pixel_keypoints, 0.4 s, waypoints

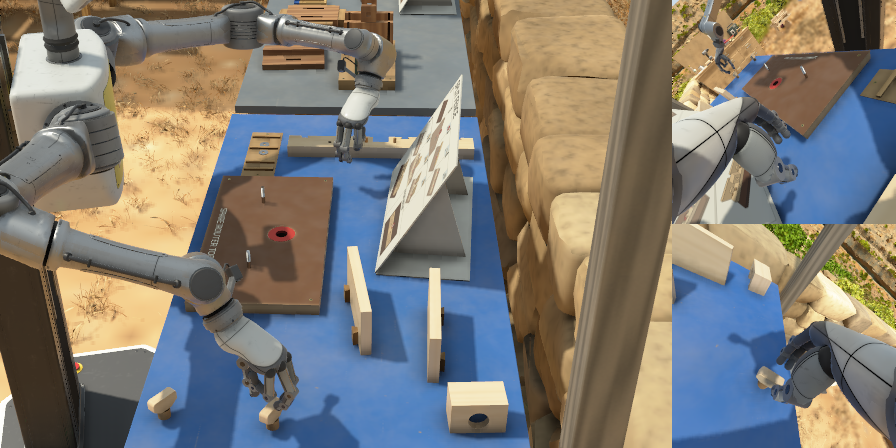R -110 276 1548, 1 84 54, 87 27 -43, 33, tips 15 26 134, 26 75 136, 7 75 135, -11 44 71. L 34 -171 2229, 1 84 54, 42 -49 77, 44, tips 14 -21 134, 25 -81 136, 6 -80 136, -11 -43 71. Camera 1923, -1 -84 -54

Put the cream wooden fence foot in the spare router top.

R428666500417742501446761499t500500500i500500500m500501500r500500500 L544292548544350548543367547t500500501m500500500r500500500
